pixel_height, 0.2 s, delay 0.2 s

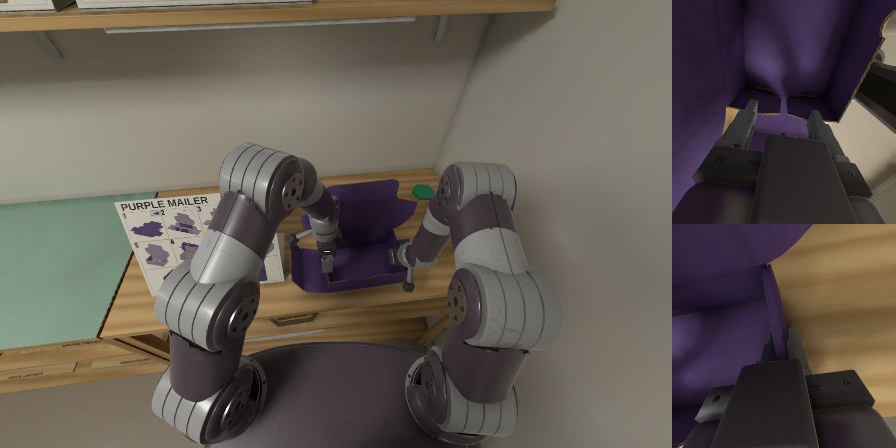R 196 737 444, -6 86 50, 99 -1 14, 14. L -30 679 405, 0 100 -1, 13 -1 -99, 73. Base. Head 0 52. Camera 763, 0 79 62, 100 0 0

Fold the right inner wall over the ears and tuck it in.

R394255026500500499503 L325256084500500500501 B500500500
